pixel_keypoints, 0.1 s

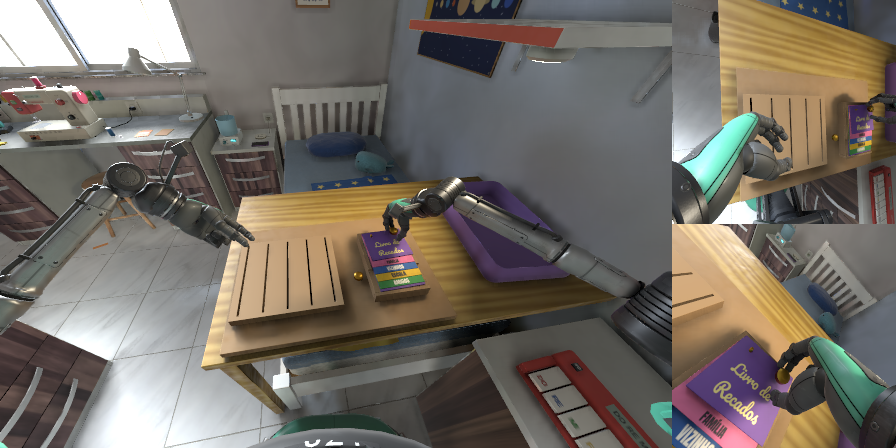R 173 22 662, 1 74 68, -37 -63 68, 35, tips 15 22 125, 24 72 125, 6 73 125, -10 40 63, -21 39 58. L -206 33 500, 82 57 5, 12 -7 -99, 21, tips 11 -37 124, 21 -80 125, 4 -67 125, -10 -40 66, -22 -39 59. Base. Head -2 41. Camera 555, 0 -73 -69

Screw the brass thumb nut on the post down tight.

R566459503564514513551503493t500500500i500499500m500499500r500500502l501501501 L362474501t500500500i499500500m500500500r500500500l500500501 B500500500
